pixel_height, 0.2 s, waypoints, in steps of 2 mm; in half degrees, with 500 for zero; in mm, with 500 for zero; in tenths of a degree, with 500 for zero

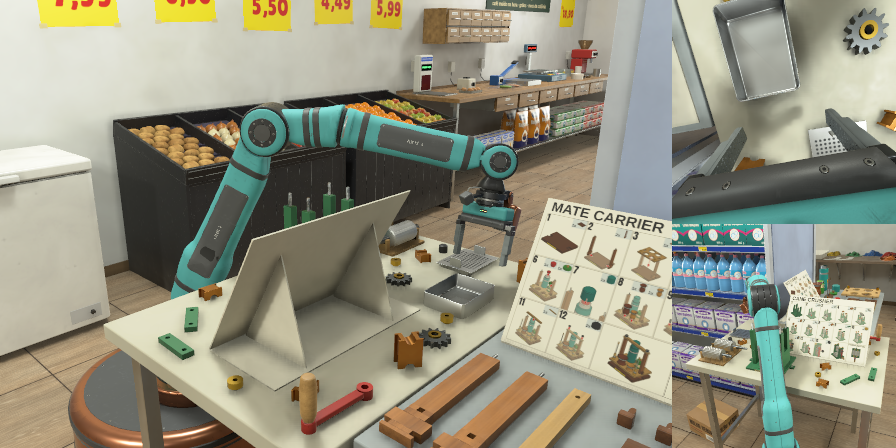R 341 503 1287, -15 97 -17, -75 0 66, 110. Base. Camera 1401, 0 31 95, 100 0 0

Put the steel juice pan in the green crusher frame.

R477256449
